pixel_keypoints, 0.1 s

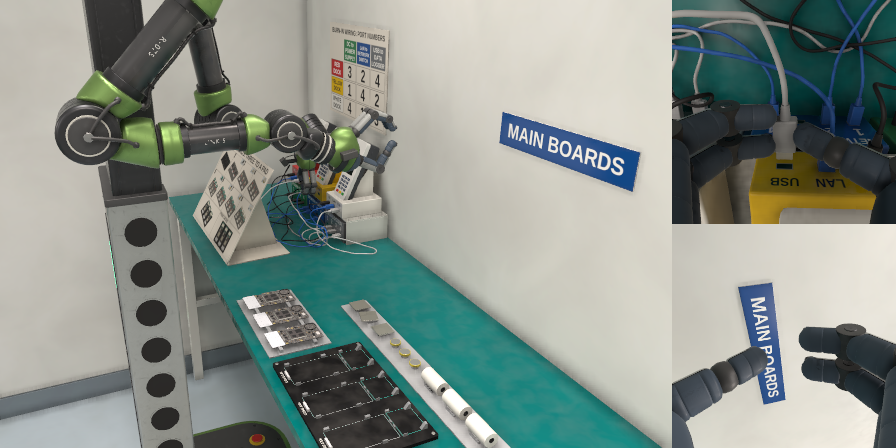R 120 -183 1231, 92 -31 24, -18 -88 -43, 21, tips 0 -20 129, 12 18 131, -12 19 131. L -98 -100 1964, -1 93 36, -34 -34 87, 10, tips 0 15 128, 12 -13 130, -12 -12 131. Base. Camera 1557, 0 -93 -38

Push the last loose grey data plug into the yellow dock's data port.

R504389500559381501556349499t500499500i500500500m500500500 L471405505471457503472460507t500494497i500506497m500506497 B500500500
